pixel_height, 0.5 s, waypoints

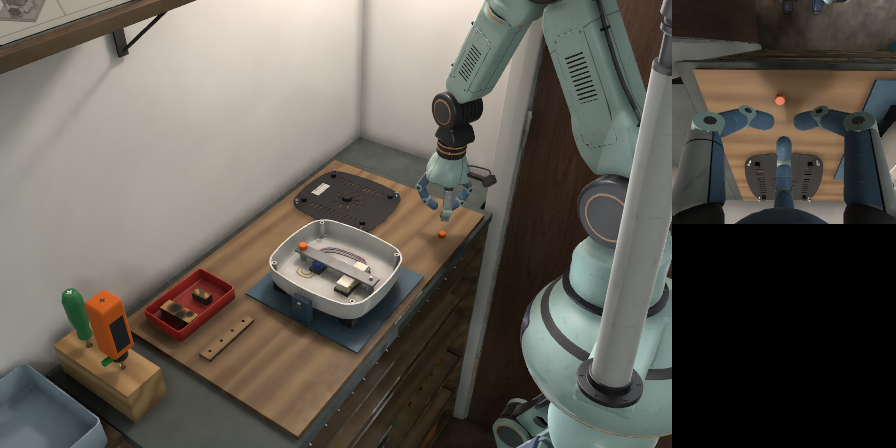R 230 807 1084, -1 100 1, -90 0 -43, 26, tips 0 -21 133, 18 10 132, -18 10 133. Base. Camera 892, 0 61 79, 100 0 0

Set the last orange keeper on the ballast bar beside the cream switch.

R441236010500502500501t500500500i501501501m499500500
